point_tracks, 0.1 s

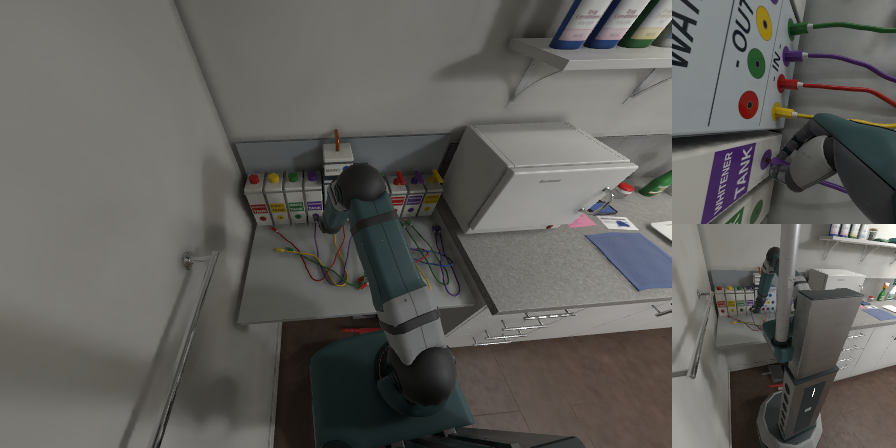R -89 -23 1016, -69 -28 67, 54 43 73, 1, tips 16 37 123, 16 61 125, 6 45 62. Base. Head -10 49. Camera 1661, 0 -65 -76
0: (333.4, 225.5, 0.935)
1: (314.0, 217.0, 1.008)
2: (316.8, 219.0, 1.023)
3: (0.016, 0.037, 0.123)
4: (0.016, 0.061, 0.125)
5: (0.006, 0.045, 0.062)
base: (0.000, 0.000, 0.000)
head: (-0.169, 0.861)

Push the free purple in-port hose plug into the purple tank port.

0: (332.8, 224.2, 0.936)
1: (313.3, 215.6, 1.009)
2: (316.0, 217.6, 1.023)
3: (0.020, 0.062, 0.111)
4: (0.021, 0.031, 0.111)
5: (0.006, 0.045, 0.063)
head: (-0.171, 0.861)
